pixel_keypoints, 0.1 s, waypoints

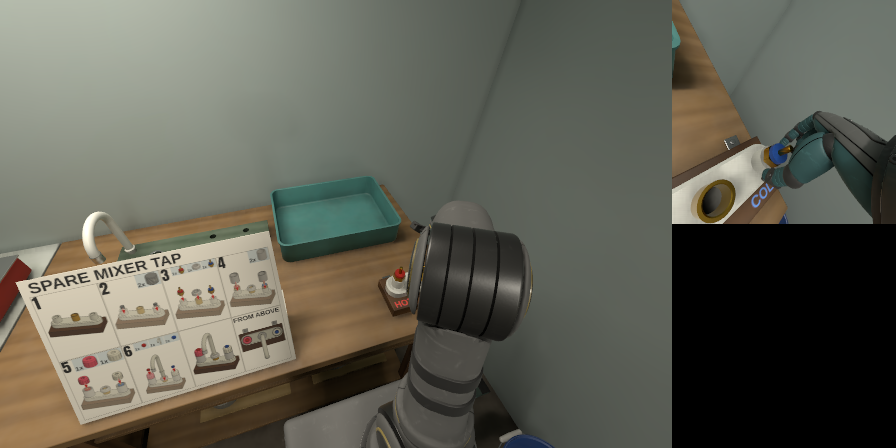R 294 92 721, -1 73 68, 79 -41 45, 24, tips 13 14 105, 13 64 106, 6 37 61. Base. Camera 657, 0 -73 -68

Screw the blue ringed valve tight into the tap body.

R628502502614564490612542514t500499500i500500500m499500502 B500499500
